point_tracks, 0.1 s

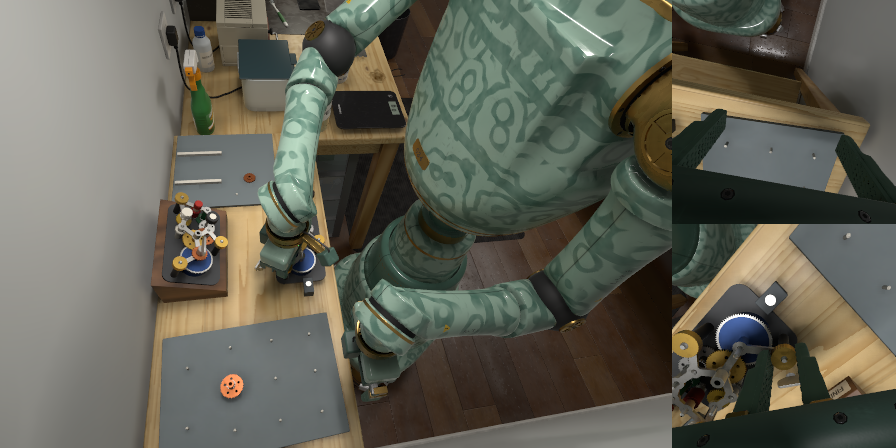R -97 80 721, -12 54 83, -37 75 -55, 24. L 44 225 626, -12 54 83, 14 84 -53, 110. Base. Camera 731, 12 -54 -84
0: (286.1, 231.9, 0.621)
1: (290.1, 255.3, 0.733)
2: (280.2, 273.6, 0.709)
10: (376.1, 336.0, 0.526)
11: (368.2, 398.4, 0.592)
12: (354.5, 319.0, 0.660)
base: (0.000, 0.000, 0.000)

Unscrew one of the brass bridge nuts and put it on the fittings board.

0: (286.3, 231.7, 0.622)
1: (286.6, 256.5, 0.731)
2: (284.4, 271.5, 0.713)
10: (376.1, 335.8, 0.526)
11: (368.2, 398.3, 0.592)
12: (354.5, 318.9, 0.660)
